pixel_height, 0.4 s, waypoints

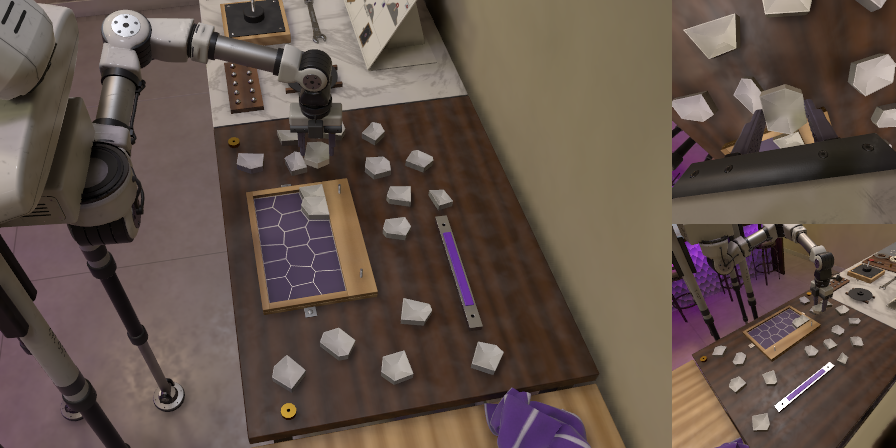R -40 1081 1070, 1 100 1, 100 -1 -1, 53. Base. Camera 1154, 0 78 62, 100 0 0

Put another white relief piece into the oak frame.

R298170072500592501490 B500500500
